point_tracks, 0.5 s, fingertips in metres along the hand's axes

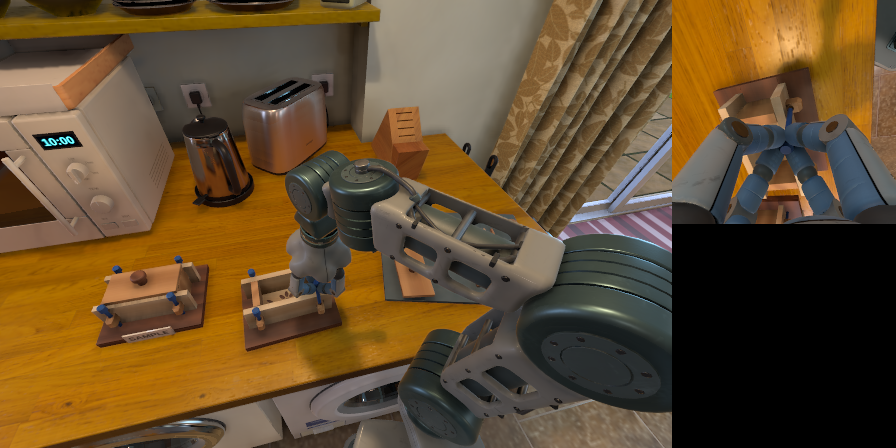R -37 113 568, -7 62 78, -69 53 -49, 8, tips 0 -10 157, 14 0 157, 0 16 157, -13 0 157. Base. Head 21 45. Camera 624, 0 -71 -71
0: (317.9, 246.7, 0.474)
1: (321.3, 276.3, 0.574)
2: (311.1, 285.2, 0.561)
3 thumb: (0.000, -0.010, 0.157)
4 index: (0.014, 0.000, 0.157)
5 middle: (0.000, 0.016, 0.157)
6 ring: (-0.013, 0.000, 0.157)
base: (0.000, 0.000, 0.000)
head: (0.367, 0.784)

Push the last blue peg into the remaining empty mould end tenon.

0: (318.7, 252.7, 0.485)
1: (320.5, 281.9, 0.584)
2: (313.3, 288.2, 0.574)
3 thumb: (0.000, 0.010, 0.144)
4 index: (-0.019, 0.002, 0.133)
5 middle: (0.001, -0.019, 0.130)
6 ring: (0.019, 0.002, 0.134)
